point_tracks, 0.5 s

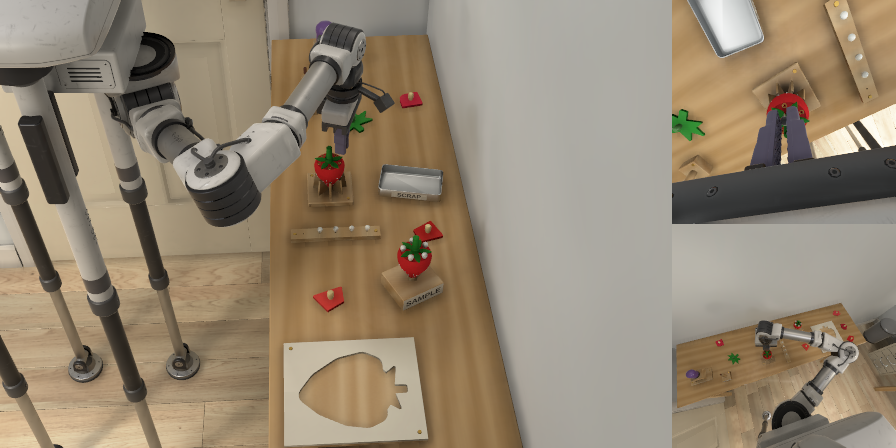R 11 -150 1536, 0 69 73, -27 70 -66, 8. Base. Camera 1133, -1 -69 -72
0: (341.4, 93.1, 1.448)
1: (342.7, 139.3, 1.545)
2: (338.9, 148.6, 1.527)
base: (0.000, 0.000, 0.000)

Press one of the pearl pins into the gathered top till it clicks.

0: (341.3, 98.4, 1.456)
1: (342.4, 145.2, 1.550)
2: (339.6, 152.1, 1.537)
